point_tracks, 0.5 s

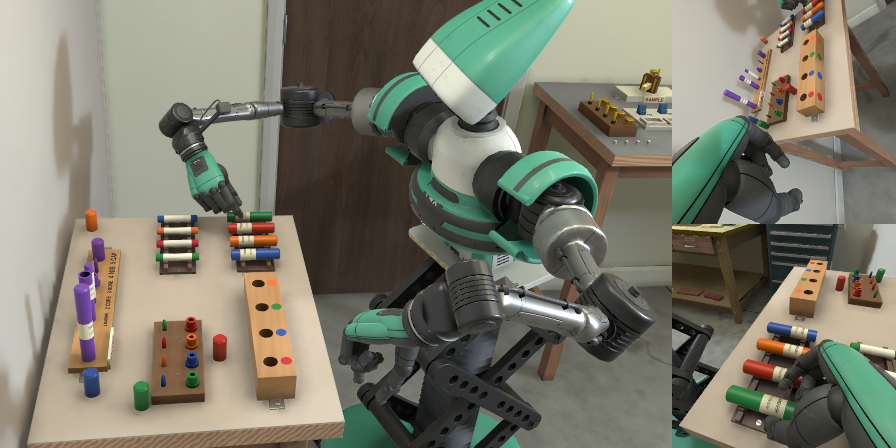R -206 -35 1582, 50 69 53, 17 52 -84, 19, tips 15 22 124, 16 69 125, 6 44 74, -10 40 66, -22 39 59. L 45 201 953, -23 89 40, 66 44 -61, 14, tips 15 -26 125, 15 -67 126, 6 -43 74, -10 -40 66, -22 -39 59. Base. Camera 843, 9 -85 -51
0: (203.2, 164.6, 1.519)
1: (236.2, 201.7, 1.599)
2: (237.4, 210.9, 1.566)
3: (0.015, 0.022, 0.124)
4: (0.016, 0.069, 0.125)
5: (0.006, 0.044, 0.074)
6: (-0.010, 0.040, 0.066)
7: (-0.022, 0.039, 0.059)
10: (394.9, 302.0, 0.905)
11: (379.6, 389.9, 0.943)
12: (361.0, 374.4, 0.964)
13: (0.015, -0.026, 0.125)
14: (0.015, -0.067, 0.126)
15: (0.006, -0.043, 0.074)
16: (-0.010, -0.040, 0.066)
17: (-0.022, -0.039, 0.059)
base: (0.000, 0.000, 0.000)

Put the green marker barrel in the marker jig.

0: (203.3, 173.7, 1.527)
1: (236.3, 211.1, 1.603)
2: (237.3, 218.6, 1.578)
3: (0.015, 0.028, 0.124)
4: (0.015, 0.066, 0.124)
6: (-0.010, 0.040, 0.065)
7: (-0.021, 0.039, 0.059)
10: (394.8, 302.0, 0.905)
11: (379.4, 389.9, 0.943)
12: (361.0, 374.5, 0.964)
13: (0.014, -0.026, 0.124)
15: (0.006, -0.044, 0.075)
17: (-0.021, -0.039, 0.059)
